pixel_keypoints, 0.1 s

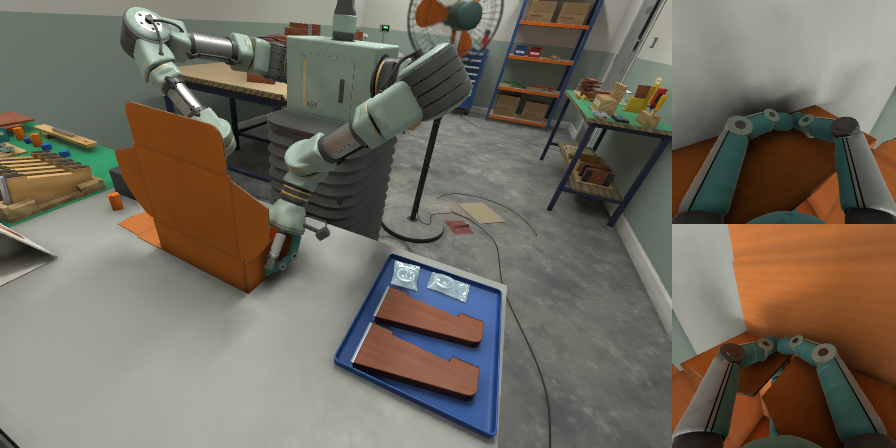R -360 17 775, -30 95 3, 75 22 62, 4, tips 0 -13 147, 5 -4 143, -10 -3 145. L -144 93 673, -36 93 9, 13 14 -98, 8, tips 0 16 143, 6 7 137, -12 -1 141. Base. Camera 476, 8 -83 -55

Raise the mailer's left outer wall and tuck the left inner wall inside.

R367443506346509500360514508t500497500i509512504m496509501 L450492496430573511432567501t500480490i483499490m526510482 B500500500
